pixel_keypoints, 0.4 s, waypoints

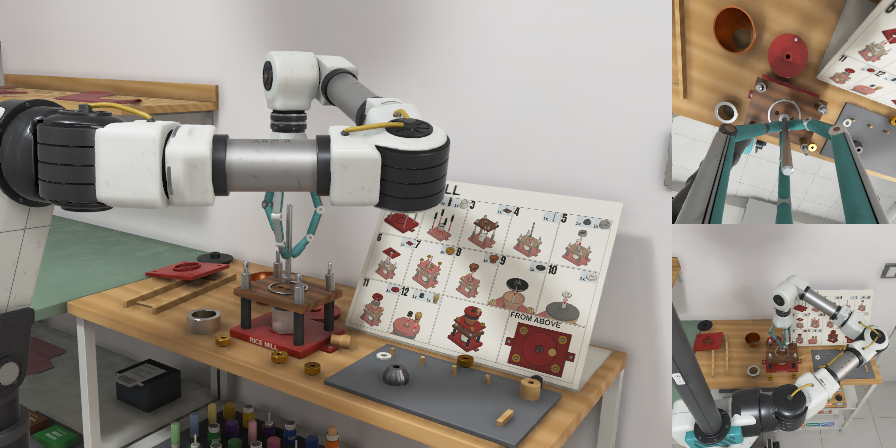R -82 46 1206, -2 97 22, 69 18 -70, 4, tips 0 -7 199, 8 5 199, -7 5 199. Base. Camera 471, 2 -97 -22

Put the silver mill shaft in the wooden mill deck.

R451438501446539503456544500t500513495i482489492m517491493 B500500500
